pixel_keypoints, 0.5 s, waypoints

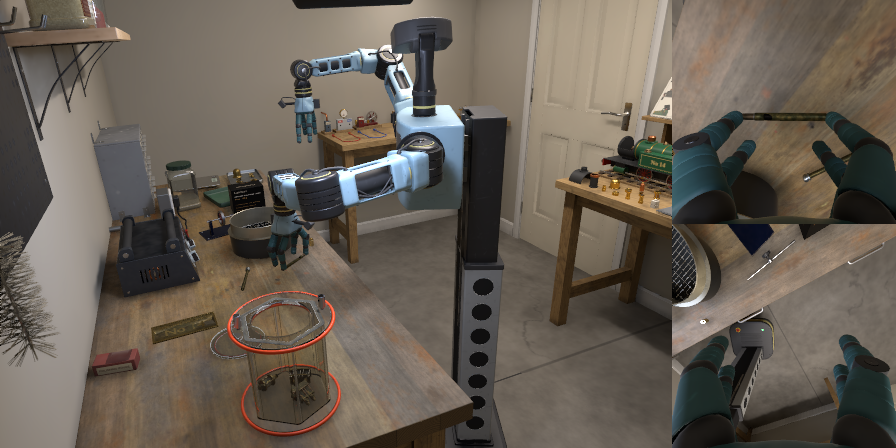R -101 -314 1688, 7 92 38, 10 -38 92, 112, tips 19 -66 131, 19 66 131, -19 66 131, -19 -66 131. L -130 92 1344, 6 92 38, -54 35 -76, 85, tips 19 50 131, 19 -50 131, -19 -40 132, -19 41 132. Base. Camera 642, -6 -92 -38

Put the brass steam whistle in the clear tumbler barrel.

R467315500t500500500i500500500r500500500 L417465367412544370433522372t500494501i500511501m500500500r500500500 B500500500
